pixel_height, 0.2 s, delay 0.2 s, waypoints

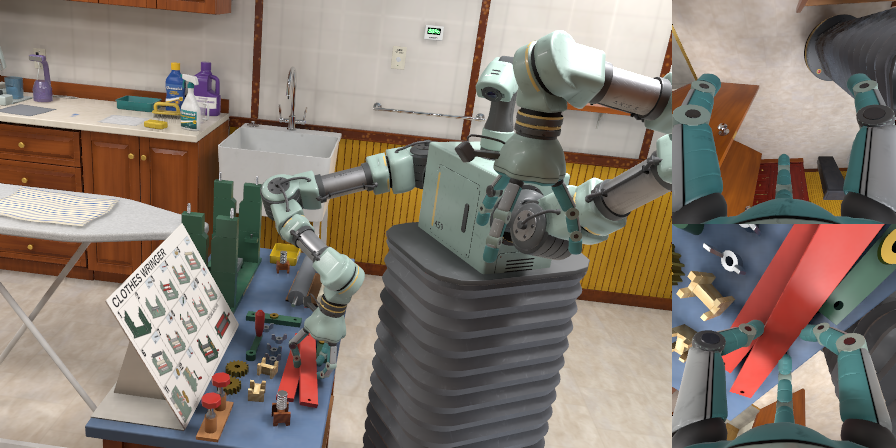R 17 816 1260, -20 98 3, 98 20 6, 45, tips 0 -34 147, 22 16 146, -25 16 145. L 283 312 845, 0 100 0, -37 0 93, 142, tips 0 82 147, 71 -41 147, -71 -41 147. Base. Camera 840, 3 35 94, 100 -9 0

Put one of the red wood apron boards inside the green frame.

R302324074506505494485t500509498i496495498m504496499 L515236529500500500500 B500500500
